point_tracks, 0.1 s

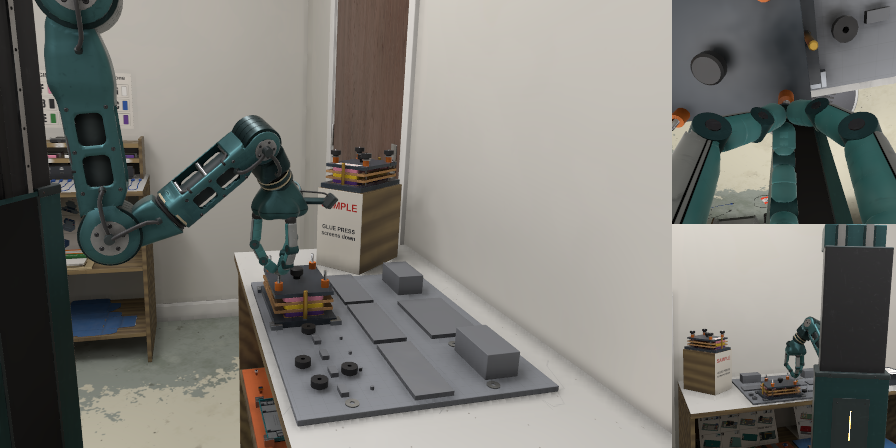R -103 74 976, -2 97 24, -43 21 -88, 4, tips 0 -8 152, 10 6 153, -10 6 153. Base. Camera 425, 3 -97 -24
0: (278.5, 199.4, 0.947)
1: (282.2, 261.8, 0.986)
2: (275.3, 265.4, 0.965)
3: (0.000, -0.008, 0.152)
4: (0.010, 0.006, 0.153)
5: (-0.010, 0.006, 0.153)
base: (0.000, 0.000, 0.000)

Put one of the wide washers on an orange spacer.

0: (279.3, 201.2, 0.946)
1: (282.0, 263.9, 0.984)
2: (276.3, 266.9, 0.966)
3: (0.000, -0.001, 0.149)
4: (-0.003, -0.001, 0.146)
5: (0.002, -0.001, 0.146)
